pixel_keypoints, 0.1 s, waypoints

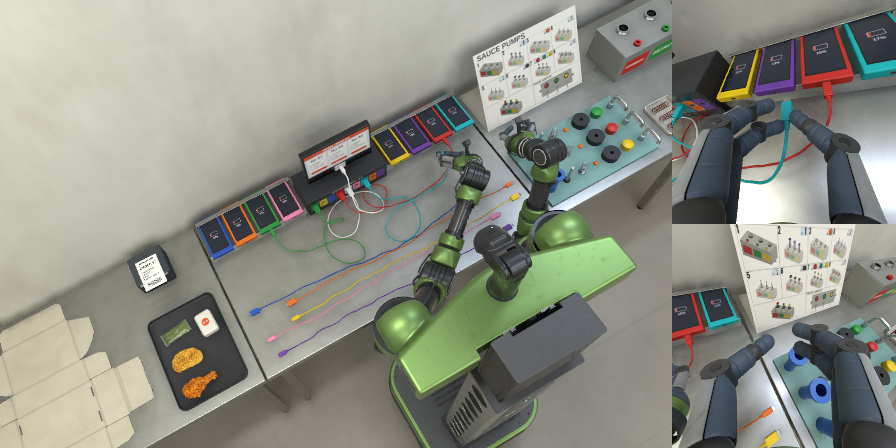R 581 -310 1876, 17 -54 82, 93 -19 -32, 20, tips 0 -19 145, 12 17 146, -12 18 146. L 376 -239 2025, -52 -34 78, 85 -28 45, 10, tips 0 15 147, 12 -18 147, -12 -6 142. Base. Camera 2608, -10 -43 -90

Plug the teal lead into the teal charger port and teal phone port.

R683378501674356500684352501t500499500i500499500m500500500 L632408501609394499605396502t500487495i500500500m500524482 B500453499
